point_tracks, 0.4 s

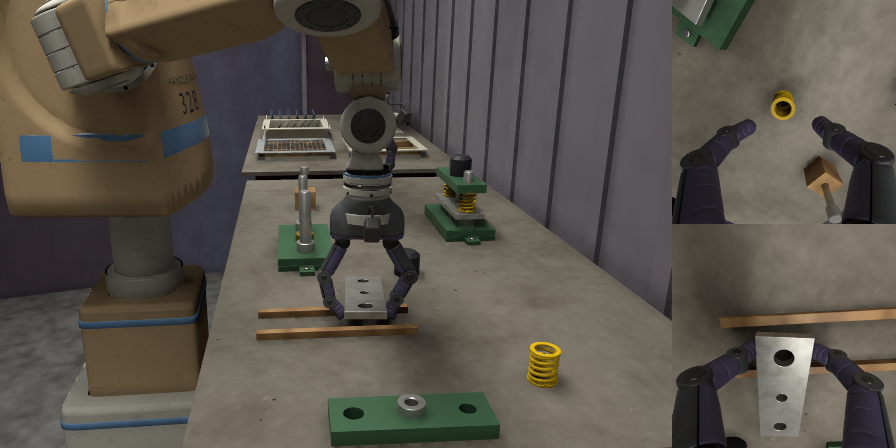R 38 108 790, 0 97 25, -100 -1 1, 47, tips 0 -32 146, 0 32 146. L 78 -102 1250, 1 95 30, -70 22 -68, 56, tips 0 36 146, 0 -36 146. Base. Camera 360, 0 -95 -30
0: (366.1, 216.4, 0.761)
1: (390.8, 307.3, 0.790)
2: (338.4, 306.9, 0.790)
3: (0.000, -0.032, 0.146)
4: (0.000, 0.032, 0.146)
10: (374.1, 113.4, 1.215)
11: (360.9, 175.9, 1.225)
12: (385.2, 169.9, 1.276)
13: (0.000, 0.036, 0.146)
14: (0.000, -0.036, 0.146)
base: (0.000, 0.000, 0.000)

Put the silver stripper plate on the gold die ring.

0: (366.1, 197.2, 0.757)
1: (385.3, 288.7, 0.788)
2: (344.3, 288.5, 0.788)
3: (0.000, -0.005, 0.137)
4: (0.000, -0.007, 0.131)
10: (374.1, 113.4, 1.215)
11: (360.8, 175.9, 1.224)
12: (385.3, 169.9, 1.276)
